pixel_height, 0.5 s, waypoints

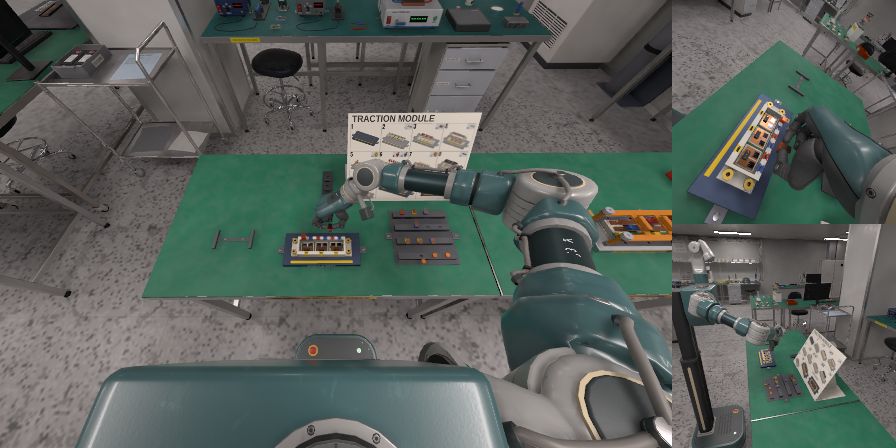R -20 600 327, 0 99 -13, -100 0 -2, 3, tips 18 33 106, 18 59 108, 7 43 67, -10 41 60, -22 41 54. Base. Head 0 60. Camera 689, 0 87 50, 100 0 0

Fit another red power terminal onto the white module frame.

R315233062501501500497t500501499i500498499m500500500r500500500l501500501 B500500500
